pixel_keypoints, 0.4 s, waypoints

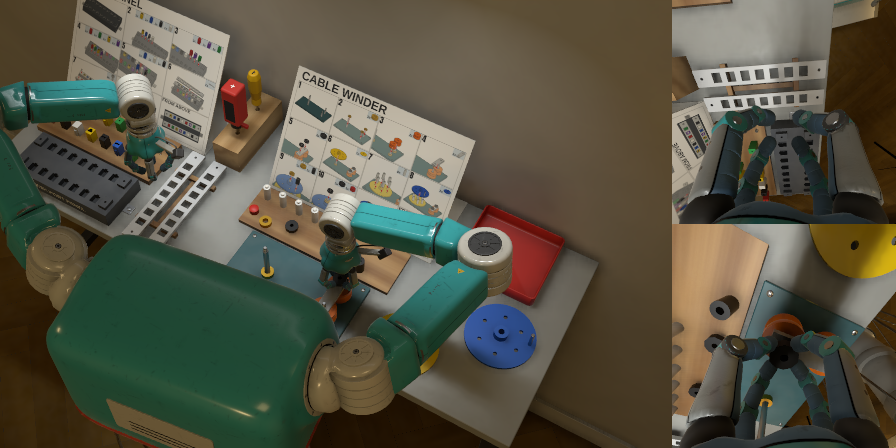R 8 111 1865, -1 58 81, -77 51 -37, 23, tips 0 -18 123, 18 0 122, 0 19 122, -19 0 122. L -384 -117 1893, -1 58 82, 18 80 -57, 28, tips 0 21 123, 21 0 123, 0 -21 123, -21 0 123. Base. Camera 1675, 1 -57 -82

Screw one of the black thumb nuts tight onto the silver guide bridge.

R504530500510580495497576506t500507497i492500496m500492496r508500497 L308359500318431499316400501t500499500i500500500m500500500r500500500 B500500500
